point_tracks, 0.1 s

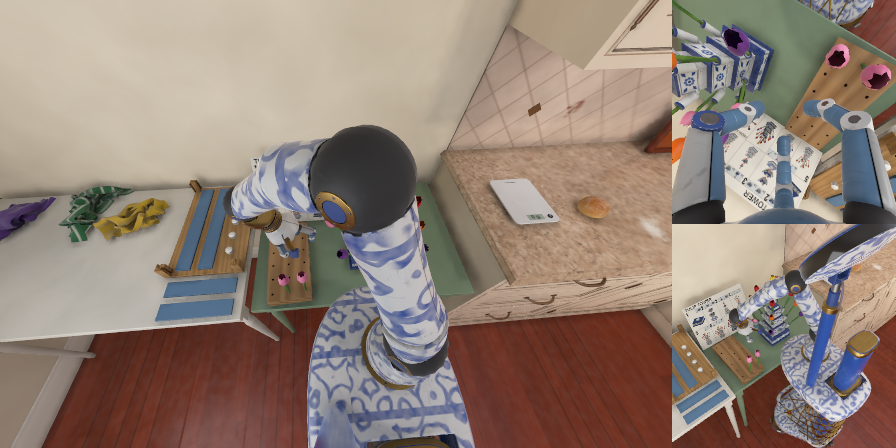R -105 48 673, 33 36 87, -94 18 29, 51, tips 0 -33 147, 29 16 147, -29 16 146. Base. Camera 866, 0 -57 -82
0: (277.9, 224.9, 0.569)
1: (310.7, 237.1, 0.663)
2: (289.7, 240.8, 0.684)
3: (0.000, -0.033, 0.147)
4: (0.029, 0.016, 0.147)
5: (-0.029, 0.016, 0.146)
base: (0.000, 0.000, 0.000)

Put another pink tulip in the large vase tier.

0: (270.9, 247.3, 0.556)
1: (305.2, 255.8, 0.651)
2: (283.9, 257.8, 0.672)
4: (0.028, 0.017, 0.147)
5: (-0.029, 0.016, 0.147)
